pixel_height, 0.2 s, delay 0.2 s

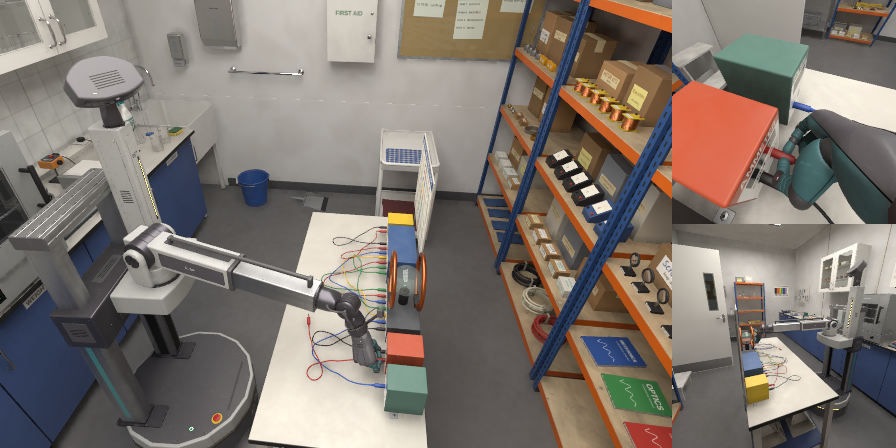R 153 1121 773, 52 83 23, -7 31 -95, 0, tips 17 37 104, 19 56 102, 7 32 70, -8 29 64, -17 31 57. Base. Camera 1152, 0 59 81, 100 -1 0

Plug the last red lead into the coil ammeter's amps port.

R379360030500500500501t500499500i500501500m500500501r500500499l501500500 B500500500
